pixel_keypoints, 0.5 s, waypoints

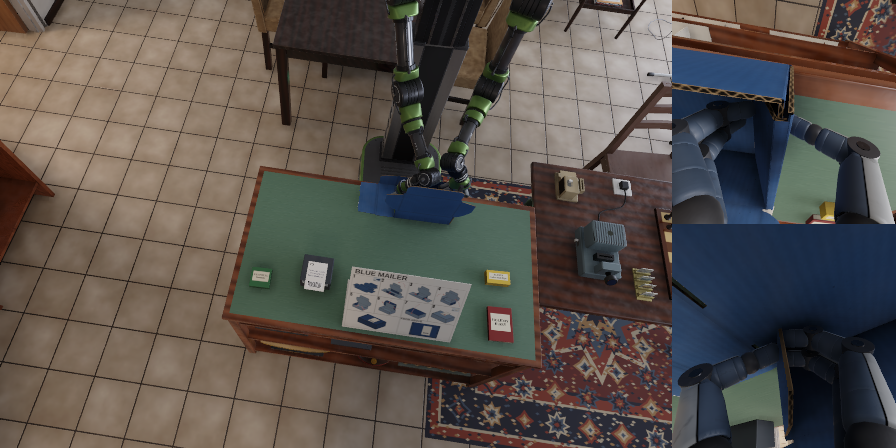R 281 -61 2028, -12 69 72, 86 43 -26, 0, tips 0 -11 123, 12 4 128, -12 2 129. L 502 -110 2038, -13 56 82, 99 14 6, 33, tips 0 9 130, 12 -34 132, -12 -49 146. Base. Camera 1797, 5 -42 -90

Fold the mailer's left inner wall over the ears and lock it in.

R567447508558475509564480507t500512494i500485493m500488493 L623435500615461499610461500t500481486i500520493m500529497 B500500500
